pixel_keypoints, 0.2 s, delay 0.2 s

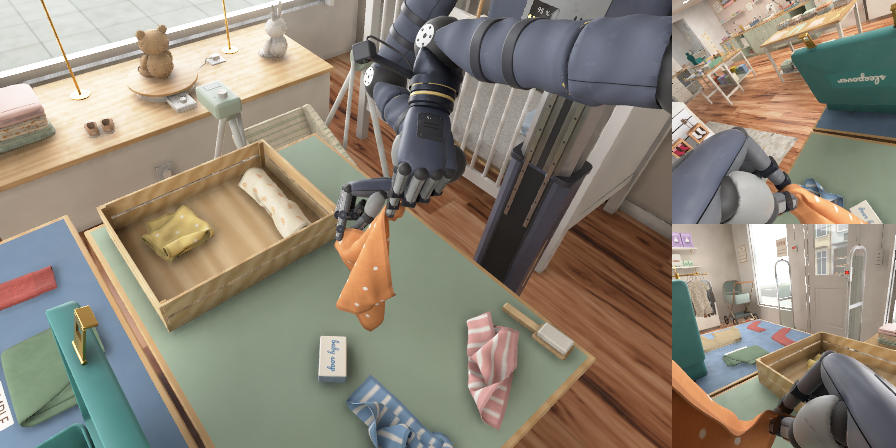R 14 20 830, -44 89 6, -89 -45 2, 0, tips 14 40 125, 16 52 126, 7 45 63, -10 43 56, -22 42 51. L 80 -25 649, -22 77 59, 3 -60 80, 0, tips 12 -41 125, 17 -52 126, 6 -45 63, -10 -43 56, -22 -42 51. Base. Camera 1604, 3 -69 -72

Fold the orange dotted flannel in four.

R525403481506501497495495493t503522491i504479491m500500500r500500500l501500500 L589374497559479499559492499t505479492i503521491m500501501r500500500l501500500 B500500500
